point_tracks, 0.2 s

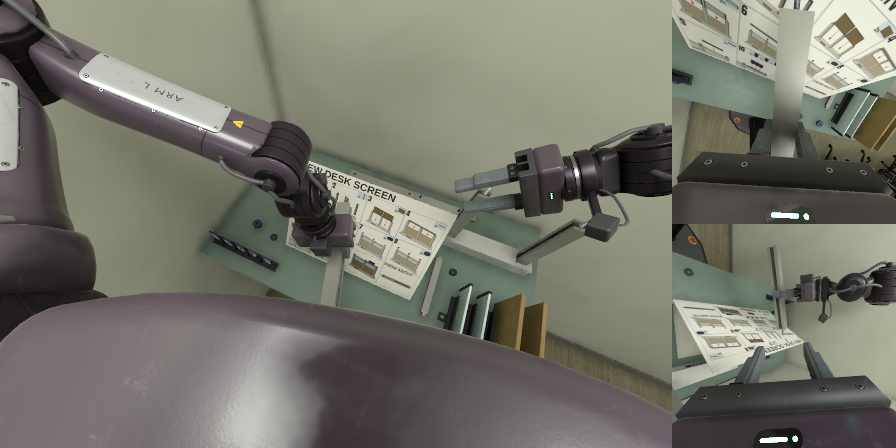R 224 -46 435, -80 14 59, -57 -48 -67, 55. L 4 62 563, 27 51 82, 95 -2 -30, 30. Base. Camera 773, 0 -48 -88
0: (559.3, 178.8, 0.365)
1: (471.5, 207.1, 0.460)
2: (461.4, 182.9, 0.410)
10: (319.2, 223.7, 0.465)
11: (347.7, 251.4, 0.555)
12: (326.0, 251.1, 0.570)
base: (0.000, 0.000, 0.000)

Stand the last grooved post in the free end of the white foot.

0: (559.2, 178.7, 0.365)
1: (471.2, 207.2, 0.459)
2: (461.3, 182.7, 0.410)
10: (317.4, 220.9, 0.461)
11: (342.0, 249.9, 0.553)
12: (333.8, 248.1, 0.562)
